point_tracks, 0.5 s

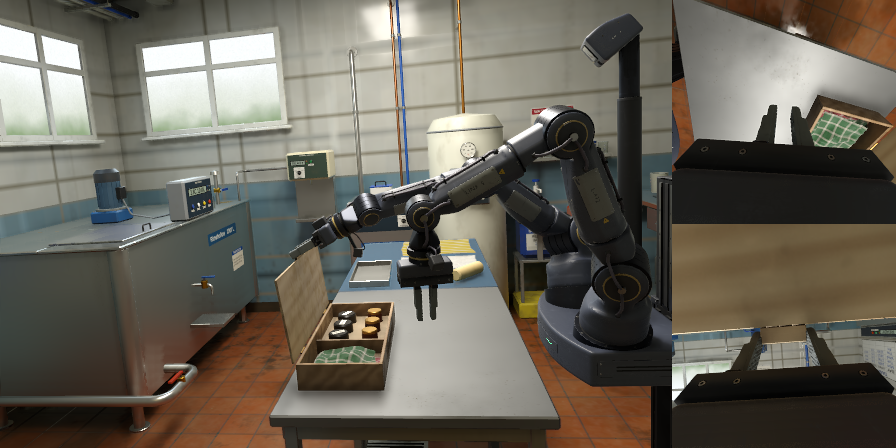R -105 74 1474, -84 50 22, -15 17 -97, 56. L 194 193 1170, 8 97 25, -100 9 -3, 18. Base. Camera 1433, -8 -99 -15
0: (333.6, 228.3, 1.448)
1: (299.5, 247.3, 1.511)
2: (293.2, 253.4, 1.437)
10: (423.1, 259.9, 1.140)
11: (416.6, 313.6, 1.169)
12: (433.9, 312.0, 1.170)
base: (0.000, 0.000, 0.000)

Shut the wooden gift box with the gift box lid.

0: (356.5, 223.5, 1.434)
1: (323.2, 245.9, 1.498)
2: (318.1, 251.8, 1.424)
10: (423.1, 259.9, 1.140)
11: (416.7, 313.7, 1.169)
12: (434.0, 312.0, 1.170)
